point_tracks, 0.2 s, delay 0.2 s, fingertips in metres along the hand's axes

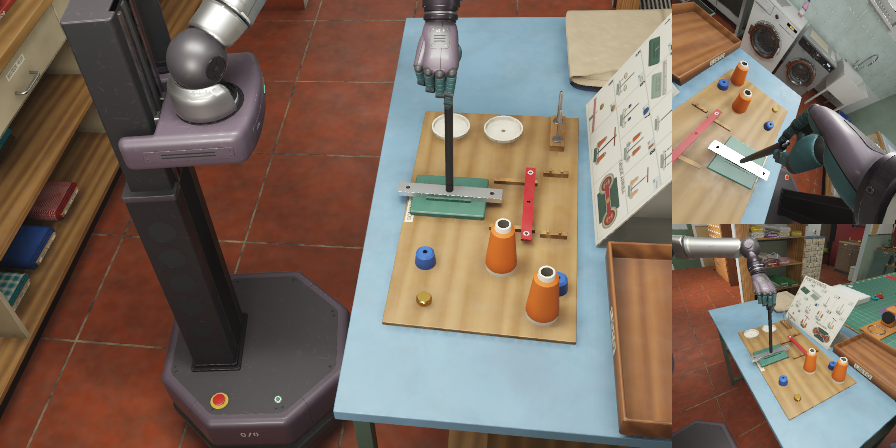R 203 -229 1441, 12 68 72, -17 73 -66, 3, tips 15 34 124, 16 59 126, 7 45 63, -10 43 55, -22 42 51. Base. Camera 1186, -11 -68 -73
0: (445.9, 40.9, 1.354)
1: (447.7, 92.9, 1.448)
2: (446.7, 100.8, 1.433)
3 thumb: (0.015, 0.034, 0.124)
4 index: (0.016, 0.059, 0.126)
5 middle: (0.007, 0.045, 0.063)
6 ring: (-0.010, 0.043, 0.055)
7 little: (-0.022, 0.042, 0.051)
base: (0.000, 0.000, 0.000)

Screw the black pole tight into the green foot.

0: (446.1, 40.4, 1.355)
1: (451.2, 94.1, 1.445)
2: (442.9, 99.0, 1.438)
3 thumb: (0.019, 0.051, 0.118)
4 index: (0.019, 0.040, 0.119)
5 middle: (0.006, 0.045, 0.063)
